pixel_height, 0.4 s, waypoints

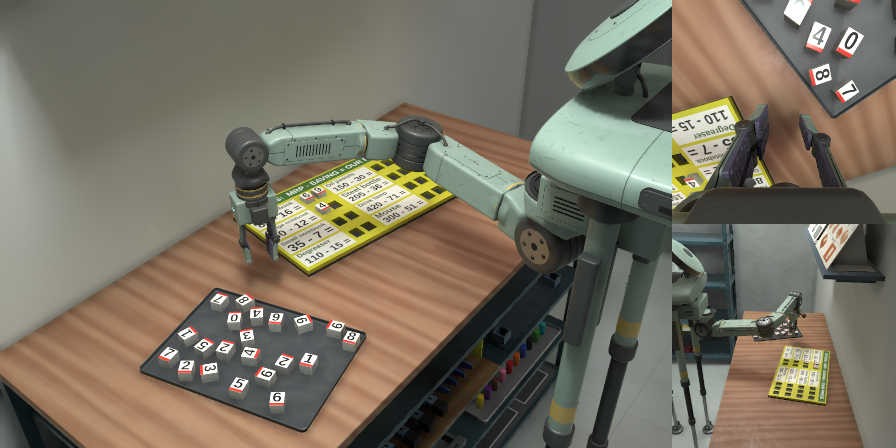R -196 929 1244, 0 100 0, -92 0 -39, 40. Base. Camera 1025, -2 57 82, 100 4 0

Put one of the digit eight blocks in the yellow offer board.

R243284063500463500500 B500500500
